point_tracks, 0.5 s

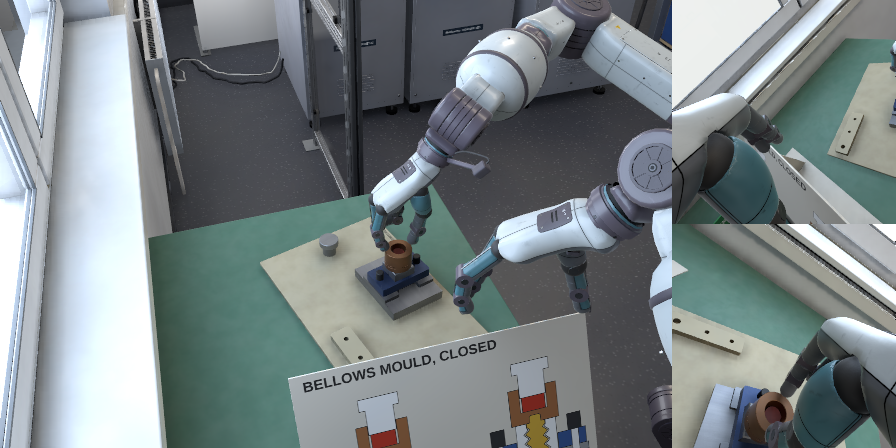R 116 28 1281, 5 76 65, -96 21 -17, 19, tips 21 31 154, 22 86 155, 9 55 84. L 239 93 879, 4 76 65, 99 6 -13, 119, tips 21 14 152, 30 -130 154, 6 -130 154. Camera 998, -4 -76 -65
0: (398.1, 186.7, 1.203)
1: (407.5, 235.8, 1.285)
2: (387.4, 240.3, 1.278)
3: (0.021, 0.031, 0.154)
4: (0.022, 0.086, 0.155)
5: (0.009, 0.055, 0.084)
10: (537.3, 225.1, 0.801)
11: (579.8, 300.4, 0.870)
12: (467.8, 292.2, 0.888)
13: (0.021, 0.014, 0.152)
14: (0.030, -0.130, 0.154)
15: (0.006, -0.130, 0.154)

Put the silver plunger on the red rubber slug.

0: (385.6, 174.8, 1.206)
1: (399.4, 223.7, 1.289)
2: (371.9, 229.7, 1.280)
3: (0.021, 0.020, 0.154)
4: (0.021, 0.095, 0.155)
5: (0.009, 0.055, 0.093)
10: (537.3, 225.2, 0.801)
11: (579.8, 300.4, 0.870)
12: (467.8, 292.3, 0.889)
